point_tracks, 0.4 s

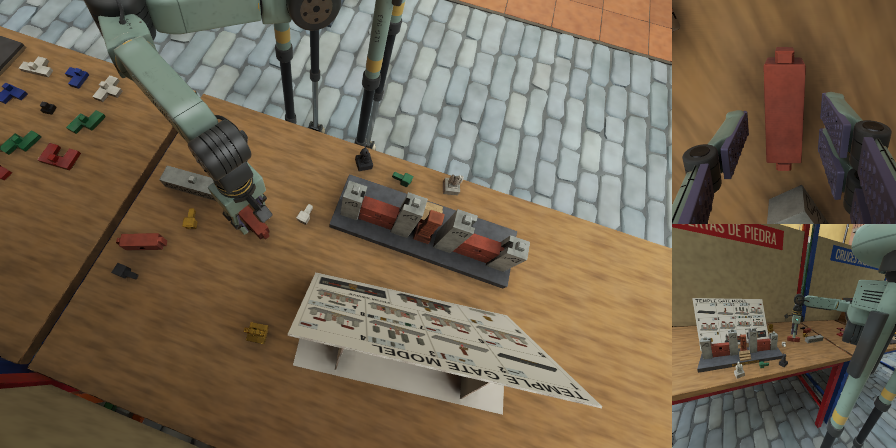R -184 -20 756, -5 36 93, -72 63 -28, 49. Base. Camera 761, 5 -36 -93
0: (237.2, 187.9, 0.644)
1: (261.6, 203.6, 0.765)
2: (236.2, 223.7, 0.746)
base: (0.000, 0.000, 0.000)

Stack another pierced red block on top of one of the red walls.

0: (239.8, 194.0, 0.668)
1: (263.1, 208.3, 0.789)
2: (238.5, 227.9, 0.770)
